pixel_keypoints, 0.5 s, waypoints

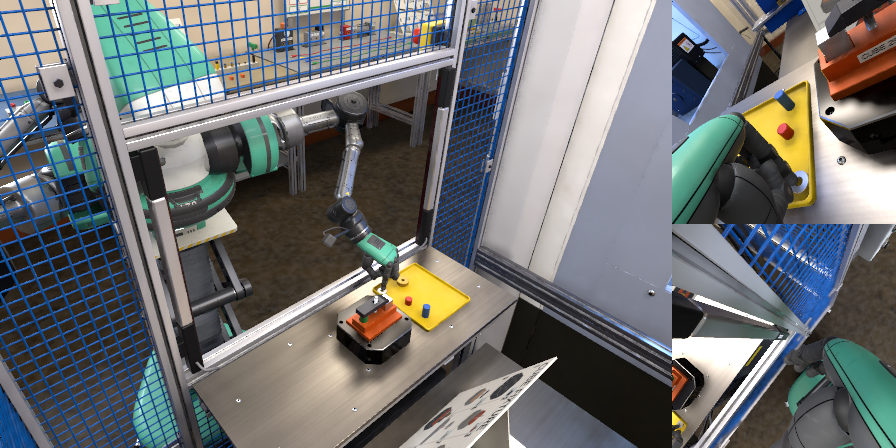R -353 -63 872, 75 32 58, -31 94 -13, 96, tips 15 -12 123, 21 106 124, 4 106 125, -13 107 122, -28 104 102. L 121 156 1193, 13 87 48, -85 -15 50, 0, tips 21 -44 80, 18 -48 125, 6 -44 75, -10 -40 67, -23 -39 60. Base. Camera 821, 2 -83 -56

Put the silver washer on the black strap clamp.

R245411500 L542532501t500500500i500499500m500501500r500500500l500501501 B500500500
